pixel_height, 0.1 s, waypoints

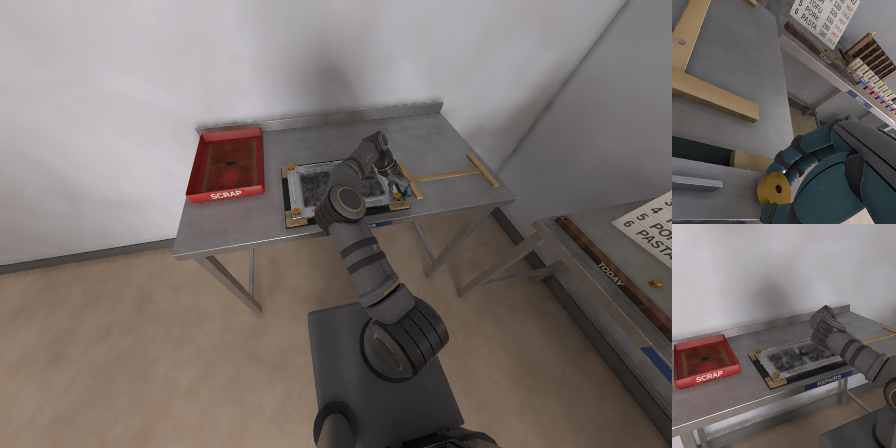R 220 596 556, 0 100 0, 92 0 -40, 19, tips 8 24 104, 21 54 105, 5 57 104. Base. Head -12 54. Camera 630, 0 81 58, 100 0 0

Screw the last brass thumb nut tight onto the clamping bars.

R396194034500506501485t513517495i498492497m500496498 B499500500 E495499
